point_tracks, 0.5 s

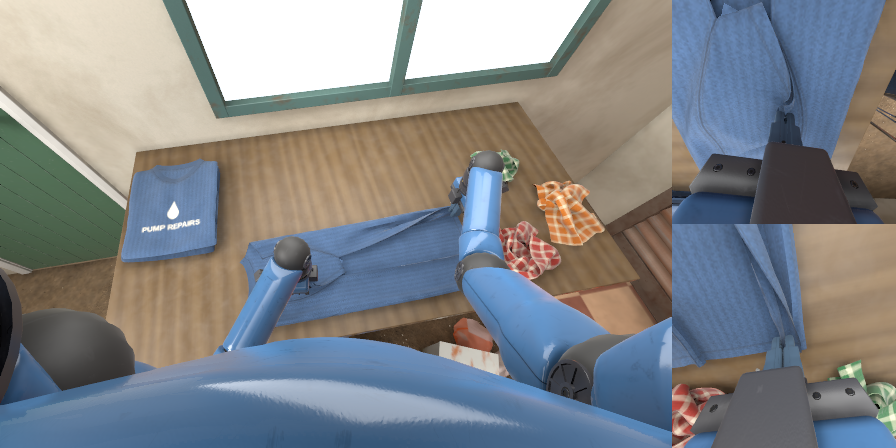R 377 -40 933, 0 47 88, -18 -87 47, 6. L -91 168 813, 0 47 88, 2 88 -47, 2. Base. Camera 1633, 0 -47 -88
0: (469.0, 188.4, 0.828)
1: (455.4, 213.7, 0.927)
2: (452.4, 206.8, 0.939)
10: (297.1, 269.4, 0.707)
11: (301.8, 287.8, 0.808)
12: (302.1, 279.9, 0.818)
base: (0.000, 0.000, 0.000)

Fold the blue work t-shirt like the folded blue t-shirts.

0: (469.0, 188.5, 0.828)
1: (455.5, 214.0, 0.927)
2: (452.3, 206.8, 0.940)
10: (297.5, 269.2, 0.710)
11: (302.0, 287.5, 0.811)
12: (302.2, 280.4, 0.820)
